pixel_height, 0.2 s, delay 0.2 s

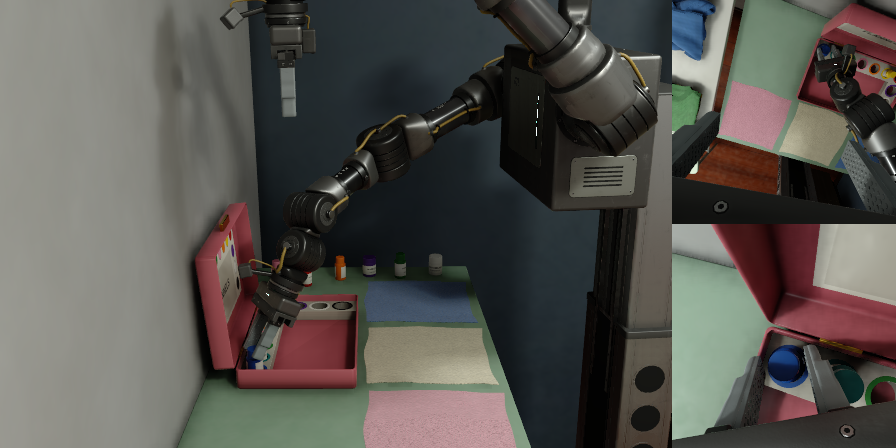R -172 652 1307, -45 86 -24, -45 1 89, 36. L -78 166 1187, 0 100 0, -6 0 100, 110. Camera 723, -1 30 96, 100 2 0

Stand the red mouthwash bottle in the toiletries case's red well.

R258335096 L288102557
